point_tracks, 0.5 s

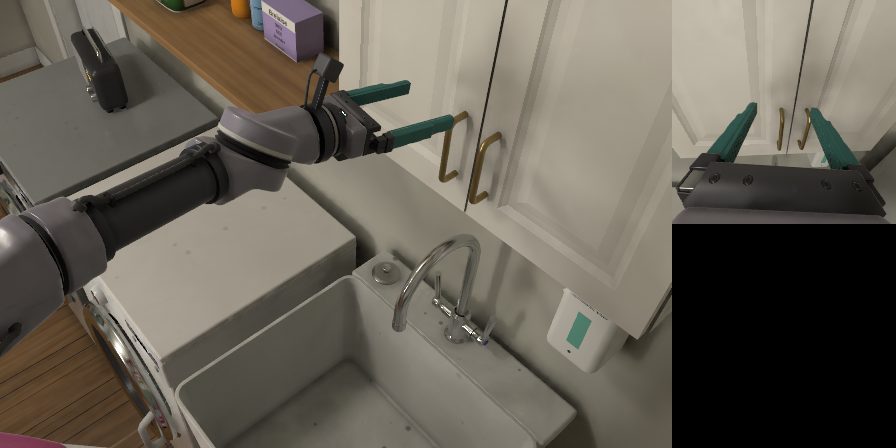R 110 -152 845, 83 -28 48, 54 61 -58, 78. Camera 1204, 0 -69 -72
0: (343.9, 124.4, 0.788)
1: (397.8, 85.8, 0.874)
2: (445.2, 124.5, 0.817)

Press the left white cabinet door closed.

0: (300.8, 147.7, 0.759)
1: (360.7, 105.4, 0.845)
2: (407.8, 147.6, 0.788)
